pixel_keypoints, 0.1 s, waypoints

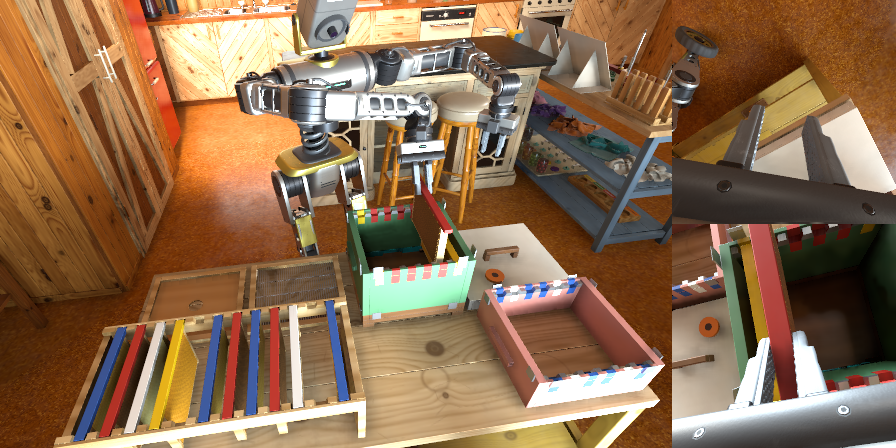R 224 -88 959, 10 99 8, -99 11 -7, 18. L 502 -240 1213, 5 78 62, 78 36 -51, 36. Base. Camera 821, -4 -79 -62

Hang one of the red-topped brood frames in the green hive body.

R580408539587475537580477538 L661335500 B500500500
